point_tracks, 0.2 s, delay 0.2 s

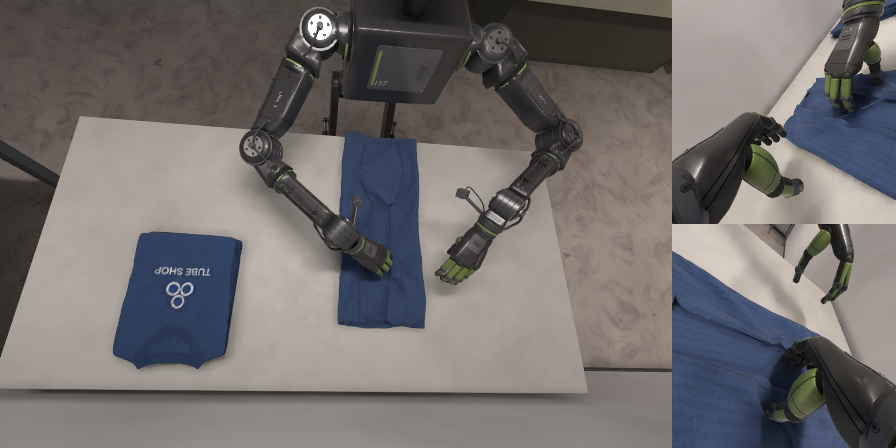R 102 99 941, -5 33 94, 95 30 -6, 69, tips 15 4 124, 21 89 126, 4 89 126, -13 90 122, -28 91 108. L 308 108 879, -21 46 86, 52 -69 50, 69, tips 15 -4 124, 21 -89 126, 4 -89 126, -13 -90 122, -27 -92 108. Base. Camera 1740, 10 -31 -95
0: (375.5, 245.6, 0.828)
1: (354.6, 251.3, 0.944)
2: (383.1, 260.6, 0.939)
3: (0.015, 0.004, 0.124)
4: (0.021, 0.089, 0.126)
5: (0.004, 0.089, 0.126)
6: (-0.013, 0.090, 0.122)
7: (-0.028, 0.091, 0.108)
10: (469.4, 244.2, 0.776)
11: (450.1, 249.8, 0.901)
12: (439.0, 273.8, 0.857)
13: (0.015, -0.004, 0.124)
14: (0.021, -0.089, 0.126)
15: (0.004, -0.089, 0.126)
16: (-0.013, -0.090, 0.122)
17: (-0.027, -0.092, 0.108)
base: (0.000, 0.000, 0.000)

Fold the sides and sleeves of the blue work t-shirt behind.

0: (374.0, 241.4, 0.798)
1: (354.5, 247.6, 0.917)
2: (383.2, 259.5, 0.905)
5: (0.004, 0.089, 0.125)
7: (-0.028, 0.092, 0.108)
10: (467.3, 241.6, 0.778)
11: (447.6, 248.2, 0.903)
12: (438.7, 273.0, 0.857)
